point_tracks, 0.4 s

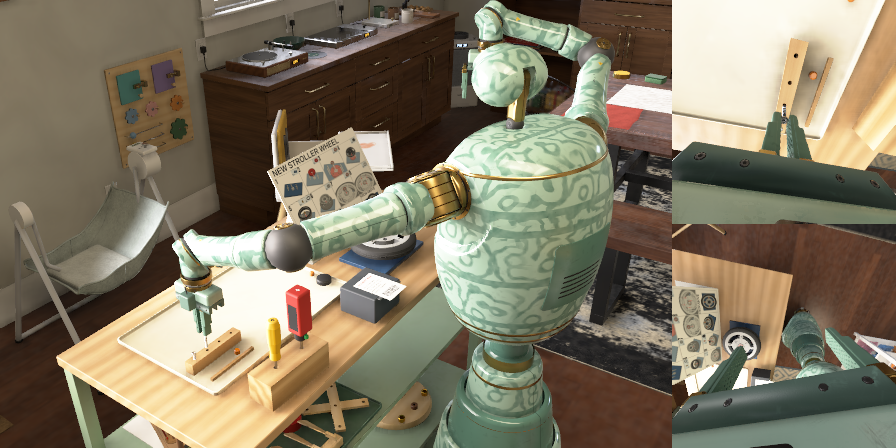R 423 -365 1919, 3 88 47, 98 8 -20, 110. L -306 242 1581, 2 89 47, 80 27 -54, 10. Base. Camera 1050, -3 -88 -47
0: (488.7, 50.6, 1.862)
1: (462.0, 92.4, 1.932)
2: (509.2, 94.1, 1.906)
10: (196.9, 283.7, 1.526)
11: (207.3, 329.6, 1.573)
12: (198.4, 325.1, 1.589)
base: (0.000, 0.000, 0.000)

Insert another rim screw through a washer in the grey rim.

0: (488.7, 50.6, 1.862)
1: (461.9, 92.4, 1.932)
2: (509.1, 94.1, 1.906)
10: (208.7, 252.9, 1.521)
11: (217.4, 299.2, 1.572)
12: (211.4, 296.3, 1.582)
